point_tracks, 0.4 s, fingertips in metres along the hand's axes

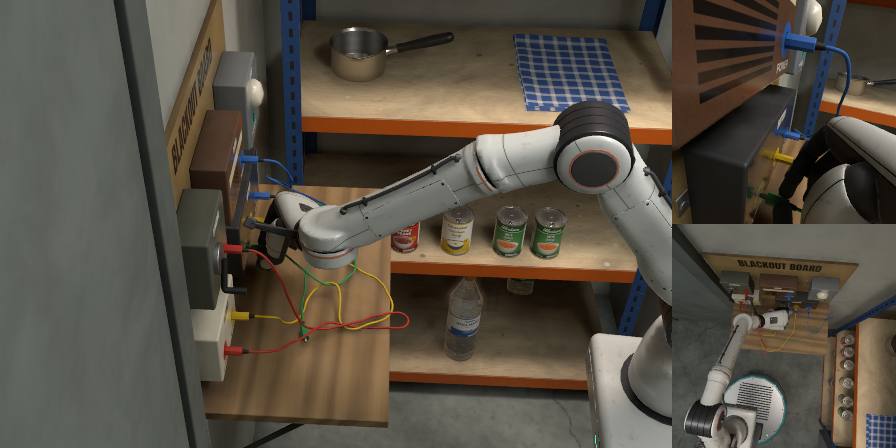R -135 48 1623, -46 54 71, 9 -77 64, 0, tips 24 51 155, 26 79 157, 9 63 94, -14 59 83, -31 58 76. Base. Camera 1160, 1 -76 -65
0: (288.7, 213.6, 1.538)
1: (260.2, 253.6, 1.617)
2: (261.7, 245.0, 1.629)
3 thumb: (0.024, 0.051, 0.155)
4 index: (0.026, 0.079, 0.157)
5 middle: (0.009, 0.063, 0.094)
6 ring: (-0.014, 0.059, 0.083)
7 little: (-0.031, 0.058, 0.076)
base: (0.000, 0.000, 0.000)

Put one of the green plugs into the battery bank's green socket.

0: (287.6, 213.6, 1.538)
1: (259.1, 253.6, 1.616)
2: (260.6, 245.0, 1.629)
3 thumb: (0.025, 0.057, 0.153)
4 index: (0.027, 0.073, 0.154)
5 middle: (0.009, 0.063, 0.091)
6 ring: (-0.014, 0.060, 0.081)
7 little: (-0.030, 0.059, 0.073)
